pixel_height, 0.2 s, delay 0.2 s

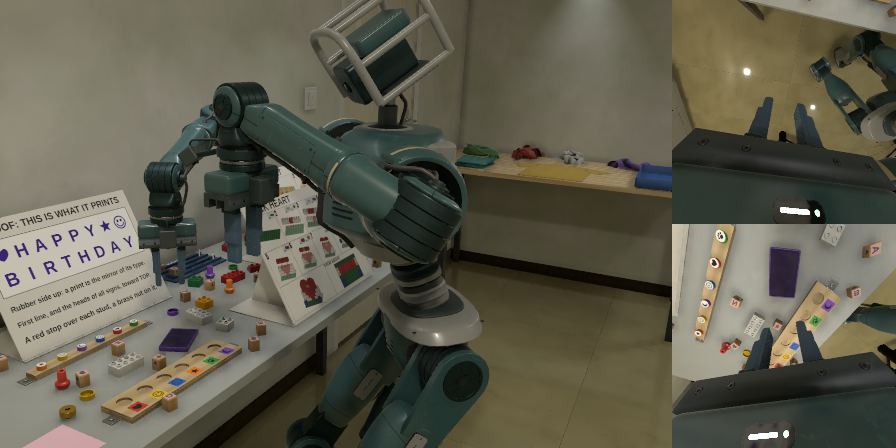R -327 463 1224, 1 100 0, 96 -1 26, 34. L -127 289 885, 1 100 0, 53 0 85, 31. Base. Camera 633, 1 27 96, 100 -2 0

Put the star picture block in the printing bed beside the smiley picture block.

R159284178499500500500 L243250343500500500500 B500500500
